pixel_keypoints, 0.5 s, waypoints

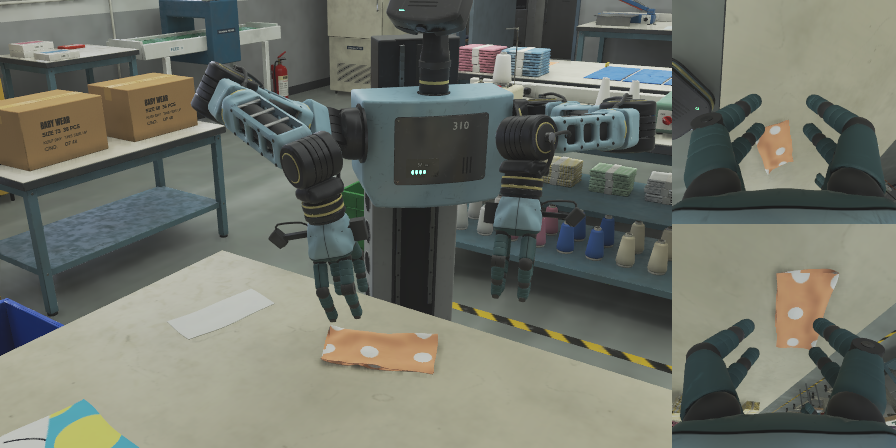R 17 111 1020, 23 91 36, 15 -40 91, 60, tips 18 -38 131, 19 38 131, -19 38 131, -19 -38 131. L 258 94 1002, -9 99 4, -31 1 -95, 46, tips 18 31 131, 19 -31 131, -19 -31 131, -19 31 131. Camera 593, -2 -93 -37

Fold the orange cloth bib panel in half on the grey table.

R438460520441587517453552521t500500500i500500500m500500500r500500500 L681473500671597502674590498t500500500i500499500m500500500r500500500
